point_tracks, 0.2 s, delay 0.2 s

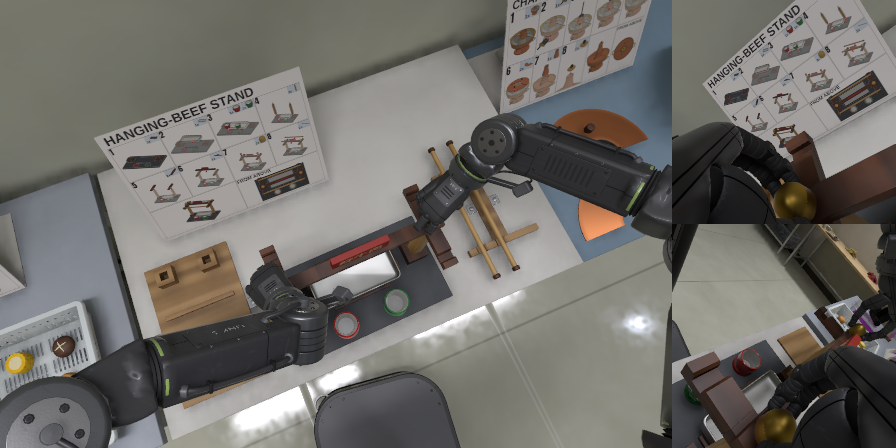R 179 -7 817, 0 28 96, -76 63 -18, 21, tips 13 22 104, 21 55 105, 4 57 105, -8 33 51, -17 33 46. L -96 110 783, -1 29 96, 62 75 -23, 21, tips 13 -22 104, 20 -56 105, 5 -55 105, -8 -34 51, -17 -33 46. Base. Camera 1047, 0 -28 -96
0: (449.7, 196.6, 0.702)
1: (442.0, 212.0, 0.821)
2: (425.6, 226.3, 0.813)
3: (0.013, 0.022, 0.104)
4: (0.021, 0.055, 0.105)
5: (0.004, 0.057, 0.105)
6: (-0.008, 0.033, 0.051)
7: (-0.017, 0.033, 0.046)
10: (270.5, 273.6, 0.668)
11: (286.6, 295.6, 0.778)
12: (272.7, 277.1, 0.788)
13: (0.013, -0.022, 0.104)
14: (0.020, -0.056, 0.105)
15: (0.005, -0.055, 0.105)
16: (-0.008, -0.034, 0.051)
17: (-0.017, -0.033, 0.046)
base: (0.000, 0.000, 0.000)

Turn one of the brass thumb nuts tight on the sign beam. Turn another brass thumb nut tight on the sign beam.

0: (449.5, 196.4, 0.701)
1: (440.9, 219.9, 0.816)
2: (426.3, 218.6, 0.817)
3: (0.015, 0.044, 0.097)
4: (0.019, 0.045, 0.102)
5: (0.004, 0.046, 0.101)
6: (-0.008, 0.033, 0.050)
7: (-0.017, 0.033, 0.044)
10: (270.3, 274.9, 0.668)
11: (277.0, 294.8, 0.779)
12: (281.5, 280.2, 0.787)
13: (0.014, -0.037, 0.099)
14: (0.019, -0.047, 0.102)
15: (0.005, -0.049, 0.103)
16: (-0.008, -0.034, 0.048)
17: (-0.017, -0.034, 0.044)
